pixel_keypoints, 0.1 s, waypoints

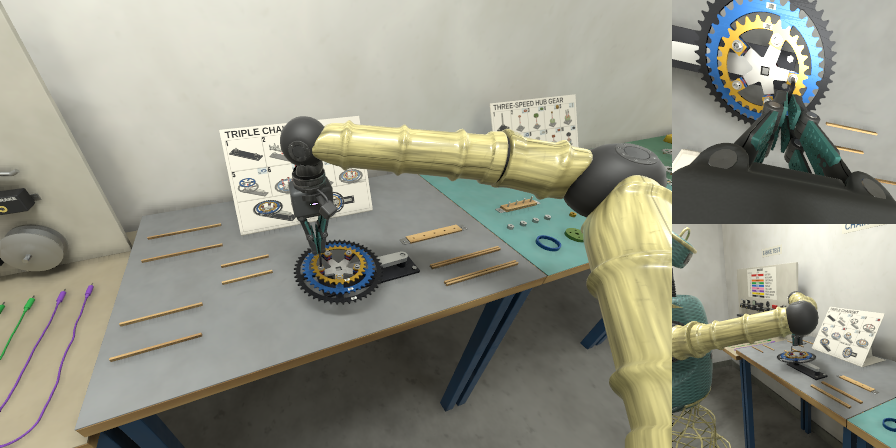R -44 39 658, 5 80 60, -97 19 -17, 4. Base. Camera 1385, 0 -81 -59

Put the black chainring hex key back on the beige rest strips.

R474456500483522500475525501 B500500500
